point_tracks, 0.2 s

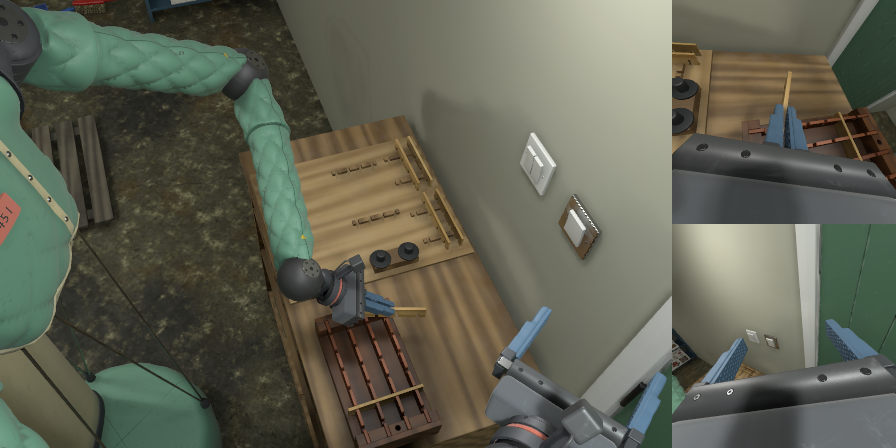R 261 129 637, 63 -55 54, 77 47 -42, 110. L 105 173 1297, 84 33 44, -2 81 -58, 4. Camera 1285, 0 -58 -81
0: (539.5, 439.1, 0.573)
1: (535.7, 316.7, 0.665)
2: (657.8, 389.1, 0.610)
10: (337.5, 290.5, 1.244)
11: (386.4, 312.6, 1.290)
12: (386.1, 302.0, 1.304)

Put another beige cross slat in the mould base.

0: (539.5, 440.1, 0.572)
1: (535.7, 317.5, 0.665)
2: (657.9, 389.9, 0.610)
10: (335.3, 320.3, 1.205)
11: (385.5, 334.7, 1.260)
12: (383.8, 325.5, 1.272)
